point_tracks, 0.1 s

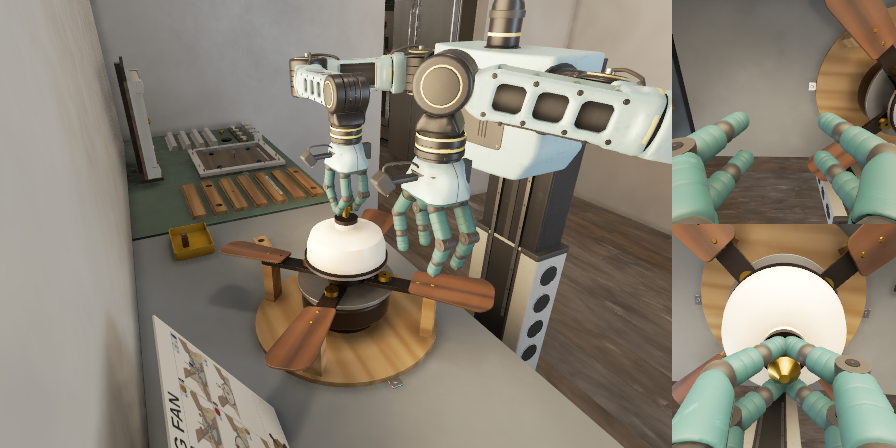R 20 -36 866, 1 89 46, -50 -39 77, 0, tips 19 -4 130, 19 6 130, -19 5 131, -19 -5 130. L 127 36 587, 1 89 45, -42 -41 81, 54, tips 18 35 131, 19 -36 131, -19 -35 131, -19 35 131. Base. Camera 631, -1 -89 -46
0: (345.1, 147.0, 0.811)
1: (347.6, 206.9, 0.858)
2: (342.4, 203.3, 0.873)
3: (0.019, -0.004, 0.130)
4: (0.019, 0.006, 0.130)
5: (-0.019, 0.005, 0.131)
6: (-0.019, -0.005, 0.130)
10: (436.8, 165.5, 0.533)
11: (412.7, 237.7, 0.618)
12: (445.4, 262.7, 0.557)
13: (0.018, 0.035, 0.131)
14: (0.019, -0.036, 0.131)
15: (-0.019, -0.035, 0.131)
16: (-0.019, 0.035, 0.131)
base: (0.000, 0.000, 0.000)

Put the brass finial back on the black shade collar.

0: (344.9, 147.8, 0.811)
1: (344.8, 207.9, 0.857)
2: (345.1, 203.6, 0.875)
3: (0.018, 0.015, 0.119)
4: (0.019, -0.023, 0.112)
5: (-0.019, -0.024, 0.111)
6: (-0.019, 0.024, 0.111)
10: (436.6, 165.6, 0.533)
11: (412.6, 237.8, 0.617)
12: (445.3, 262.9, 0.557)
13: (0.019, 0.035, 0.130)
15: (-0.019, -0.036, 0.131)
